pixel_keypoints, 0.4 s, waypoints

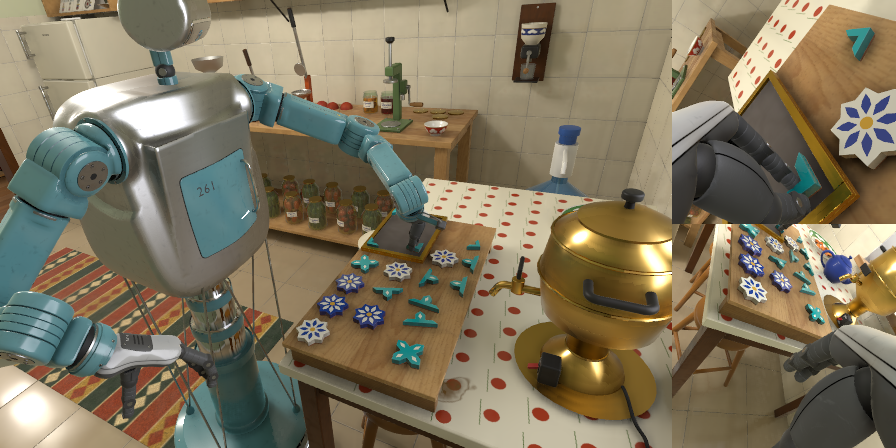R -251 254 612, 7 87 48, 88 -29 39, 96, tips 15 -12 123, 21 106 124, 4 106 125. L 205 54 1072, -7 83 55, -43 47 -77, 0, tips 15 -35 125, 16 -56 126, 7 -45 67. Base. Camera 694, -8 -87 -48

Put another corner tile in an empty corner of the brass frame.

R310661499t500500500i500500500 L584478503576537505577534500t501494498i501507498m500501500 B500500500
